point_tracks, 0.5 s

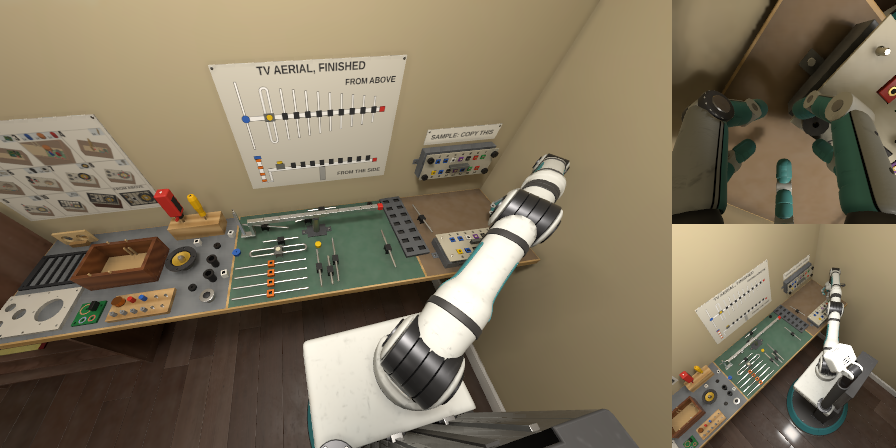R 675 -16 911, 0 64 76, -99 -8 7, 64, tips 0 -39 147, 32 -16 146, 24 32 146, -24 33 147, -38 -12 147. Base. Camera 758, 0 -64 -77
0: (523.1, 197.0, 0.819)
1: (515.2, 219.8, 0.908)
2: (493.2, 218.2, 0.914)
3: (0.000, -0.039, 0.147)
4: (0.032, -0.016, 0.146)
5: (0.024, 0.032, 0.146)
6: (-0.024, 0.033, 0.147)
7: (-0.038, -0.012, 0.147)
base: (0.000, 0.000, 0.000)

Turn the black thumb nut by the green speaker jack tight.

0: (516.8, 197.8, 0.817)
1: (509.5, 220.7, 0.906)
2: (487.4, 218.9, 0.912)
3: (0.000, -0.040, 0.146)
4: (0.041, -0.016, 0.147)
5: (0.024, 0.033, 0.147)
